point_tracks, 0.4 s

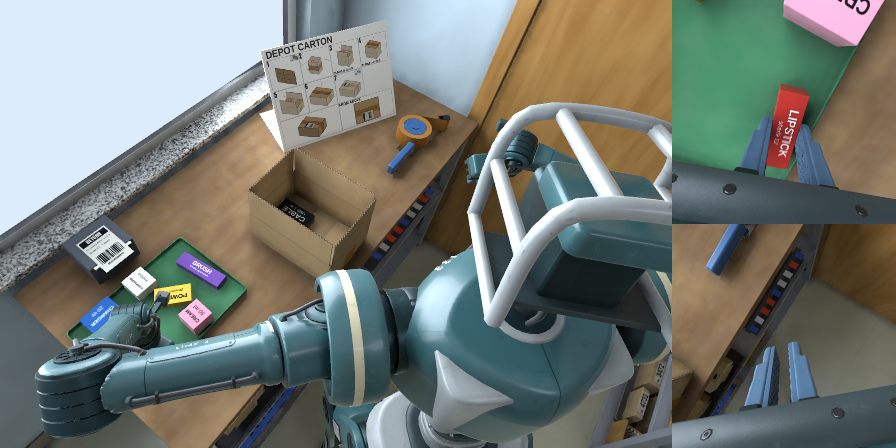R 344 -112 1108, -12 19 97, 99 -8 13, 12. L -388 293 985, -8 56 82, 88 42 -20, 25. Base. Camera 1038, 9 -56 -82
0: (497.1, 161.7, 0.991)
1: (468.3, 177.8, 1.106)
2: (480.5, 177.0, 1.110)
10: (143.3, 337.2, 0.886)
11: (166.3, 361.7, 0.980)
12: (149.9, 351.7, 0.989)
base: (0.000, 0.000, 0.000)

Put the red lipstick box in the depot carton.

0: (497.1, 161.6, 0.991)
1: (468.2, 177.8, 1.106)
2: (480.5, 177.0, 1.110)
10: (141.2, 314.7, 0.836)
11: (163.5, 342.4, 0.930)
12: (150.2, 332.7, 0.939)
